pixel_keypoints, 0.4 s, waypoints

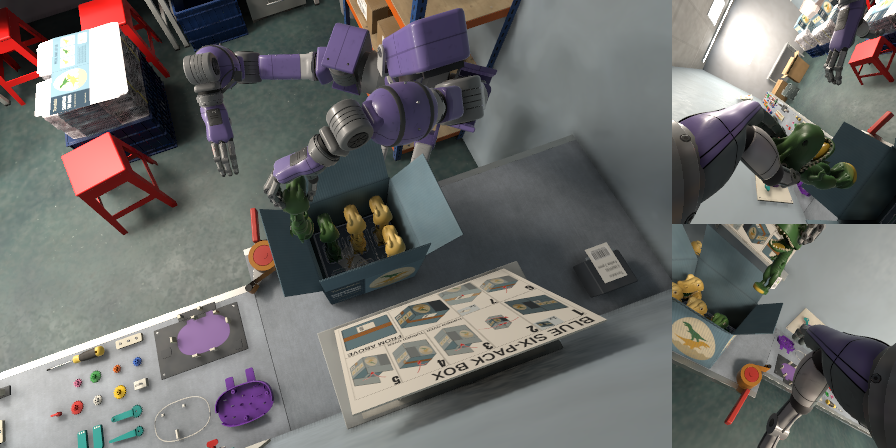R -289 -203 1051, 2 48 88, 22 85 -47, 96, tips 15 -36 106, 21 130 107, 4 130 109, -13 131 104. L -94 -61 825, -7 66 75, 100 0 9, 48, tips 15 -11 125, 20 -72 126, 4 -76 125, -13 -68 121. Base. Camera 2097, -8 -34 -94

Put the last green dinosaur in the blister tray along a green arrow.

R384344500t500500500i500501500m500500500r500500499 L490445465503501473479509469t501477497i500515496m501507498r500501500 B500500500
